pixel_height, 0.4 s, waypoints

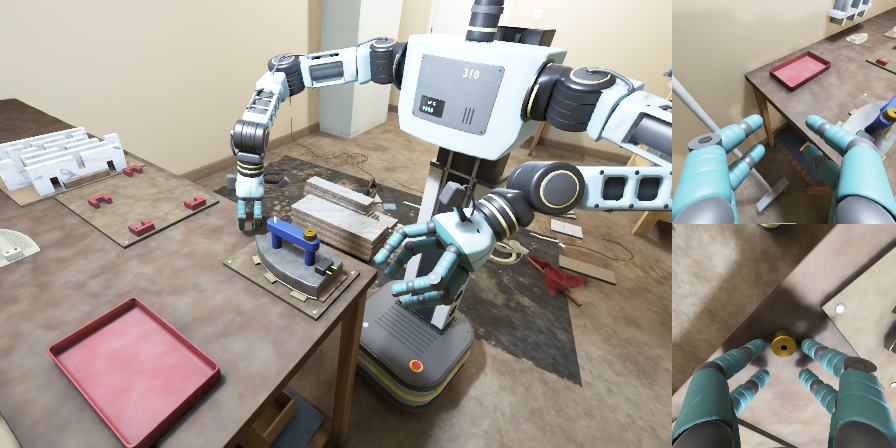R -198 480 701, -11 99 -3, 23 0 -97, 36, tips 19 -26 131, 19 26 131, -19 24 130, -19 -24 130. L 101 312 328, -79 57 -21, -26 0 97, 44, tips 19 30 131, 19 -30 131, -19 -30 131, -19 30 131. Base. Camera 491, 3 57 82, 100 -5 0

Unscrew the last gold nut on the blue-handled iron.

R247198075500545500499t500500500i500500500m500501500r500499500 L397278179500500500501t500500500i500500500m500500500r500501499 B500500500
